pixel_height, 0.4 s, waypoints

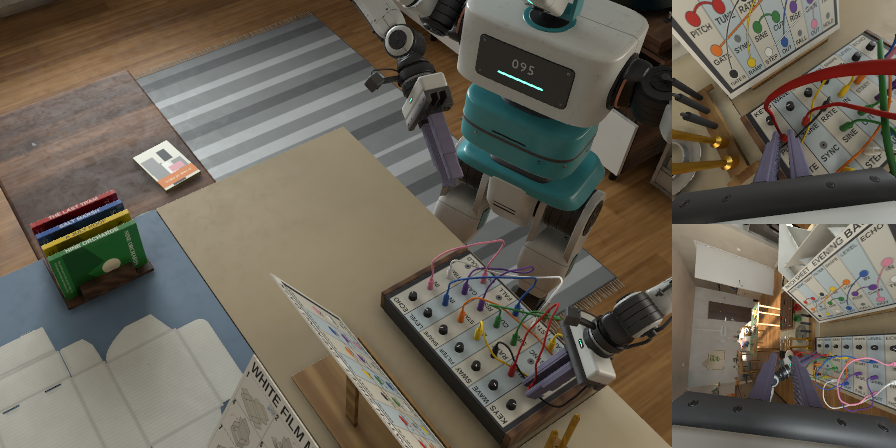R 199 906 921, 29 45 -84, -14 89 43, 26. L 369 1247 705, -51 86 -4, -6 1 100, 13. Base. Camera 1325, 0 75 67, 100 0 0

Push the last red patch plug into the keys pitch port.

R450175419 L533385083500500500513 B500500500
